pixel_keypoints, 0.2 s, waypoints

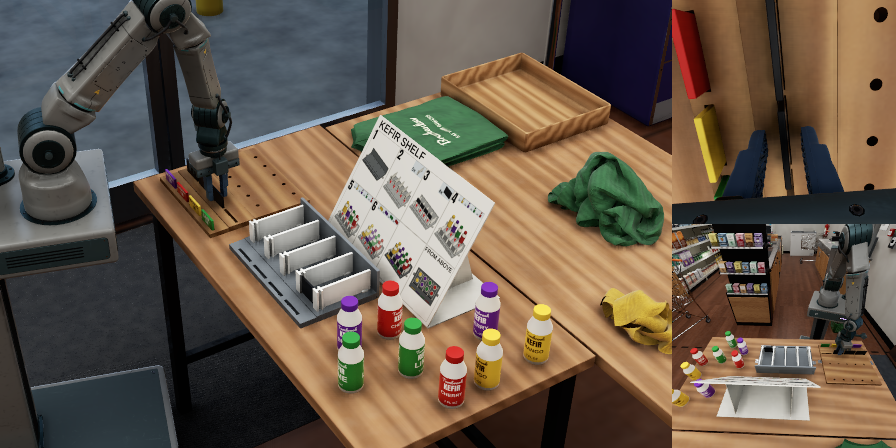R -289 -75 2558, 0 81 58, 85 -30 42, 26. Base. Camera 1438, 0 -82 -58

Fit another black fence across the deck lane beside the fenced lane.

R377389500377454502384450498
